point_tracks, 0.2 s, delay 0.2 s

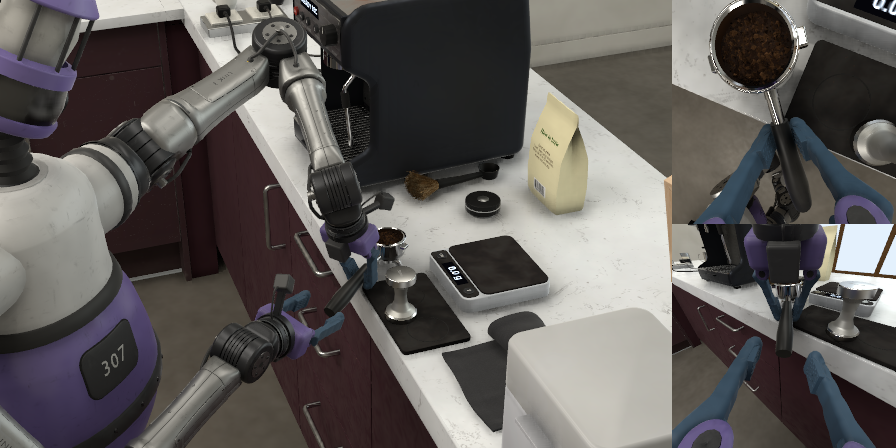R -28 140 1785, 51 -22 83, 79 49 -36, 52. L 43 87 1876, 21 68 70, 82 28 -51, 15. Camera 1067, -2 -86 -51
0: (275.2, 333.4, 1.685)
1: (299.4, 299.0, 1.797)
2: (335.1, 322.5, 1.772)
10: (346.5, 226.3, 1.792)
11: (369.4, 278.0, 1.868)
12: (352.1, 271.8, 1.885)

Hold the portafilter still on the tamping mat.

0: (280.5, 330.7, 1.696)
1: (304.3, 296.7, 1.808)
2: (339.7, 320.0, 1.782)
10: (346.0, 226.0, 1.791)
11: (365.6, 276.2, 1.870)
12: (355.5, 272.5, 1.881)
